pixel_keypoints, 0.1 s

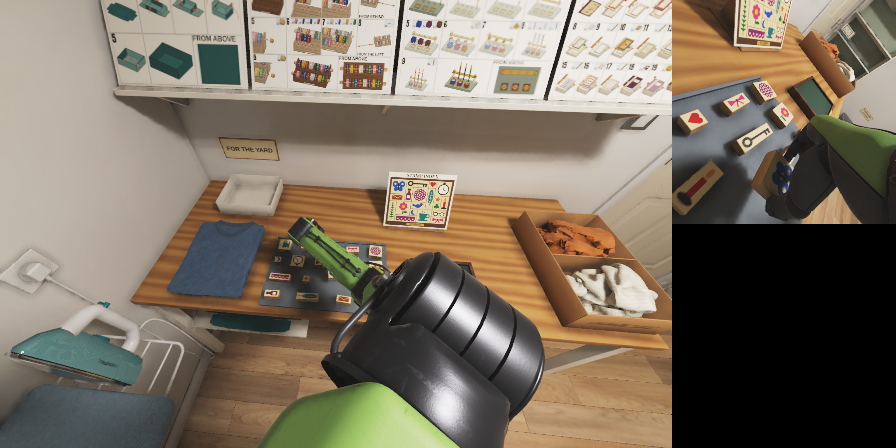R -4 162 849, -3 80 60, 99 -6 13, 31, tips 15 16 125, 15 79 125, 6 44 72, -10 41 63. Base. Head -52 49. Camera 829, 0 -66 -75

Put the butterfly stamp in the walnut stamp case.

R506530471499569479509565482t500502500i500498500m500500500r500500501 B500500500 E501500
